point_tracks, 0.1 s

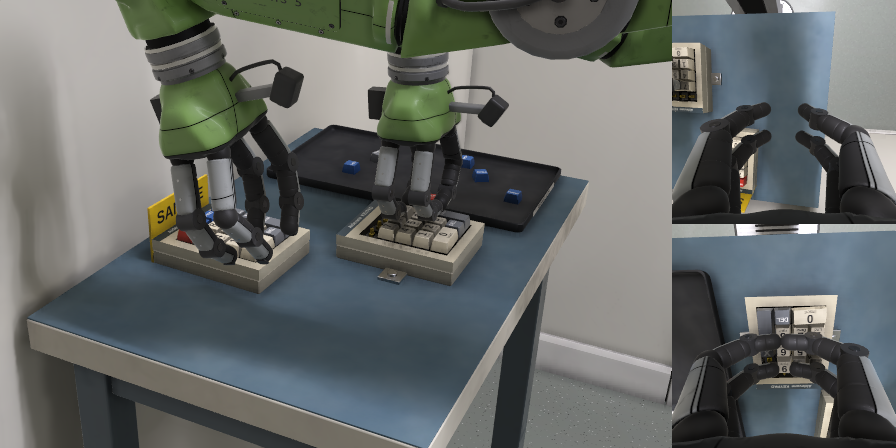R 89 -9 951, 5 91 41, -44 39 -81, 0, tips 18 -10 128, 18 5 127, -18 13 131, -18 -13 131. L -68 9 769, 30 87 39, -42 49 -77, 30, tips 18 23 146, 18 -23 147, -18 -23 147, -18 23 147. Base. Camera 452, 2 -90 -44
0: (417.7, 104.6, 0.902)
1: (422.9, 210.8, 0.959)
2: (416.0, 218.1, 0.943)
3: (0.018, -0.010, 0.128)
4: (0.018, 0.005, 0.127)
5: (-0.018, 0.013, 0.131)
6: (-0.018, -0.013, 0.131)
10: (205.3, 103.7, 0.722)
11: (241.1, 248.4, 0.750)
12: (269.5, 219.6, 0.788)
13: (0.018, 0.023, 0.146)
14: (0.018, -0.023, 0.147)
15: (-0.018, -0.023, 0.147)
16: (-0.018, 0.023, 0.147)
base: (0.000, 0.000, 0.000)

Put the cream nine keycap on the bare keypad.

0: (418.4, 105.9, 0.903)
1: (423.8, 211.7, 0.961)
2: (416.3, 219.6, 0.943)
3: (0.018, -0.013, 0.129)
4: (0.018, 0.008, 0.128)
5: (-0.018, 0.008, 0.128)
6: (-0.018, -0.008, 0.128)
10: (205.5, 103.7, 0.722)
11: (241.3, 248.4, 0.750)
12: (269.7, 219.6, 0.788)
